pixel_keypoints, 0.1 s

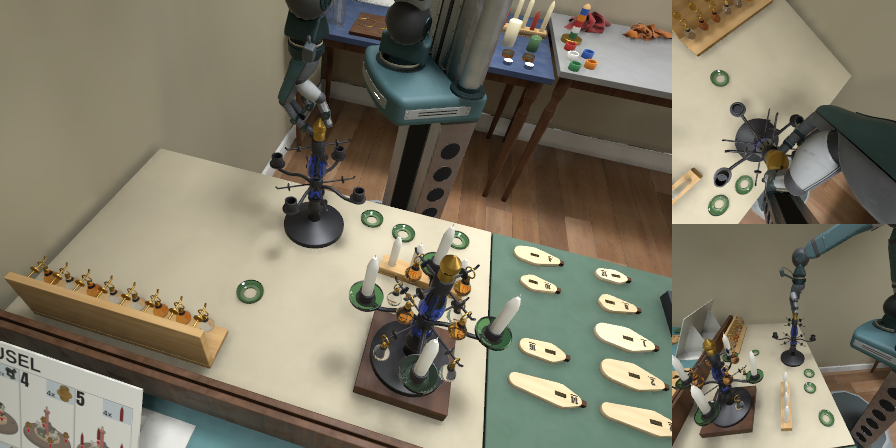R -37 -197 843, 51 69 51, -82 21 53, 15, tips 15 25 124, 15 66 125, 7 45 63. Base. Camera 785, 8 -67 -73

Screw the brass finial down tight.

R457262528484350502478352498t502515496i502488496m500500500 B500500500
